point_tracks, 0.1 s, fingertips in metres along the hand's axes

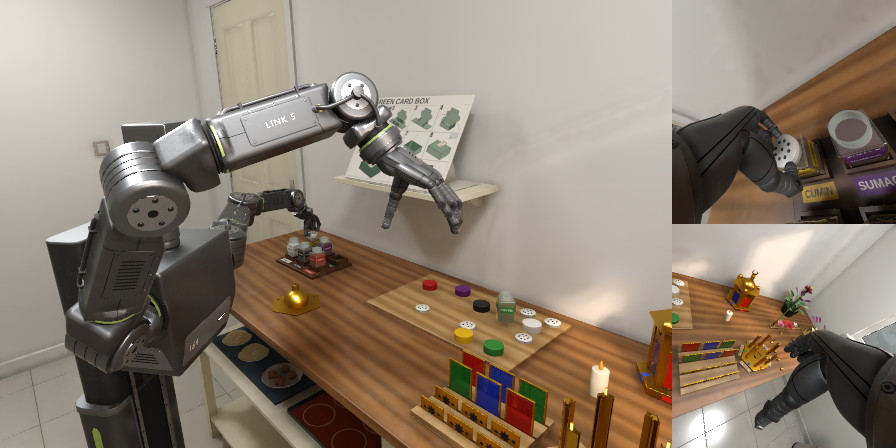R 124 -1 652, 5 96 29, 97 2 -23, 81, tips 13 -10 103, 18 89 104, 3 90 105, -11 90 102, -24 88 86. L -94 45 1773, 5 96 28, -55 26 -79, 23, tips 14 -15 90, 14 -64 91, 5 -37 57, -9 -35 51, -18 -34 46. Base. Camera 1491, -5 -96 -29
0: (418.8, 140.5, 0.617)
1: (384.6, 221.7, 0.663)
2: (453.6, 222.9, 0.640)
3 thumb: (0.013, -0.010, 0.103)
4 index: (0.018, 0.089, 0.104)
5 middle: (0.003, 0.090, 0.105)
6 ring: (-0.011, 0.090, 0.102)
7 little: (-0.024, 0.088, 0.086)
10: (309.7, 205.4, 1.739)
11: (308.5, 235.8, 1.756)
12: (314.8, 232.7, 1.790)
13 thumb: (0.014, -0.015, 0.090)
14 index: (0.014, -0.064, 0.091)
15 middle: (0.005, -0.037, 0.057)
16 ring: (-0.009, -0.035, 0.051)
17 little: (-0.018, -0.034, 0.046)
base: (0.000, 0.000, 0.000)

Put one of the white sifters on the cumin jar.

0: (418.9, 140.5, 0.617)
1: (384.6, 221.7, 0.663)
2: (453.6, 222.9, 0.640)
10: (309.8, 205.5, 1.739)
11: (308.8, 235.7, 1.758)
12: (314.6, 233.0, 1.789)
13 thumb: (0.013, -0.017, 0.090)
14 index: (0.014, -0.062, 0.091)
